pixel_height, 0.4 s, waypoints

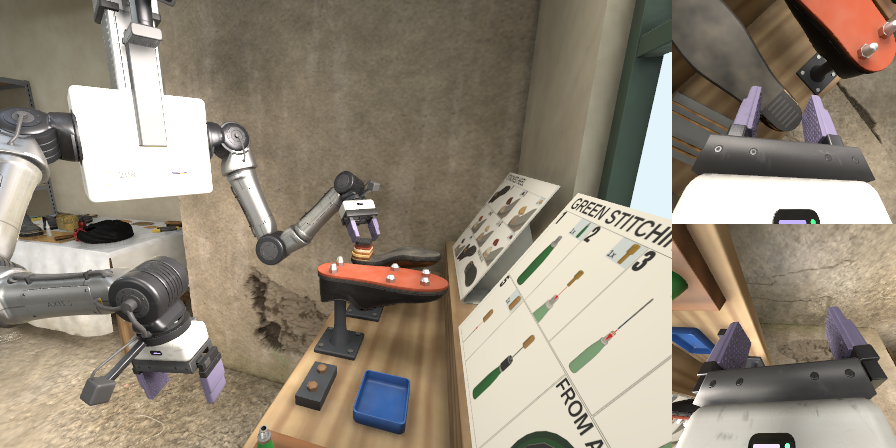R -237 355 405, 12 99 8, -98 10 19, 94. L 81 223 814, 23 72 -65, -94 0 -34, 52. Base. Camera 456, 0 23 97, 100 0 0

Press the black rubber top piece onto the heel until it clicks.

R185384102 L364236227500499500488 B500500500
